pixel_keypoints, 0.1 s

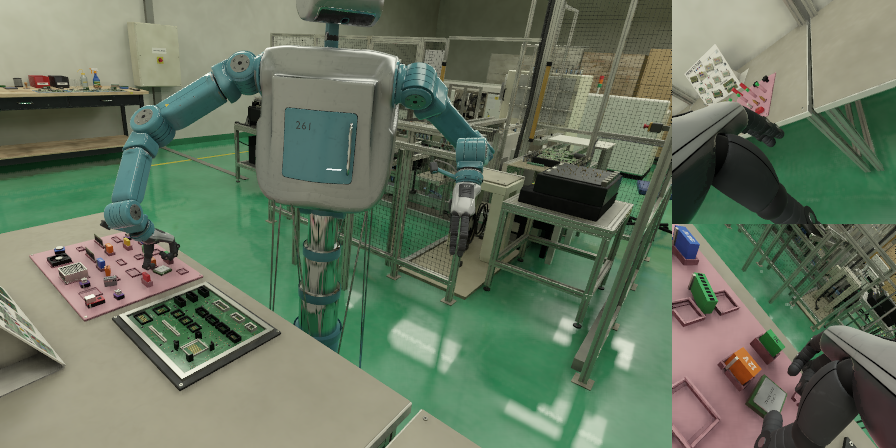R -507 121 1205, -6 92 38, 50 -30 81, 29, tips 16 16 107, 16 77 107, 6 44 75. L 283 39 988, -6 92 38, 20 -36 91, 96, tips 15 12 123, 21 -106 124, 4 -106 125. Base. Camera 622, 6 -92 -38

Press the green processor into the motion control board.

R324511505319573502336561507t500500500i500500500m500500500 B500500500
